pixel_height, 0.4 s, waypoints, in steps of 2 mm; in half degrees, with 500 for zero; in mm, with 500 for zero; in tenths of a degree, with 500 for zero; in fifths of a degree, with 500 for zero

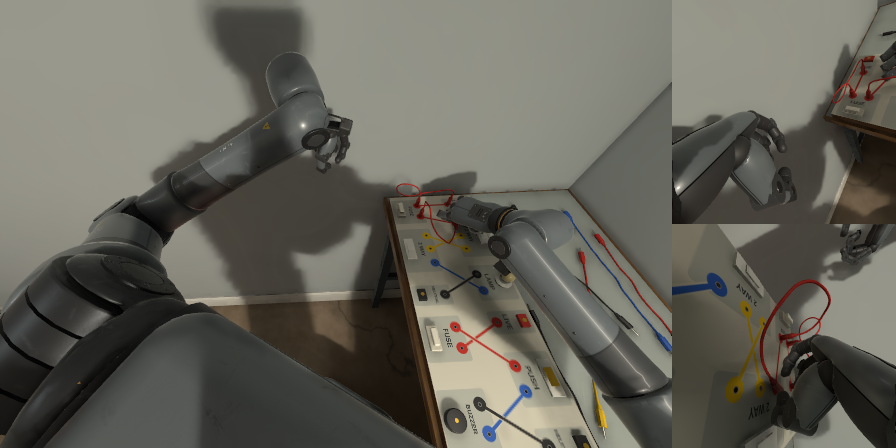R 313 534 422, 23 82 52, -82 -13 56, 10, tips 17 28 107, 26 65 108, 6 44 75, -13 40 67. L -19 381 466, -7 99 -10, -43 -12 -89, 9, tips 17 -28 107, 26 -65 109, 6 -43 75, -13 -40 67. Base. Head 28 52. Camera 1393, -1 79 61, 100 2 0

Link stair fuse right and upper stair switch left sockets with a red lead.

R455223423500500500501t500500500i500500500m500500500r500500500 L330165506500500500499t500500500i500500500m500500500r500500500 B500500500
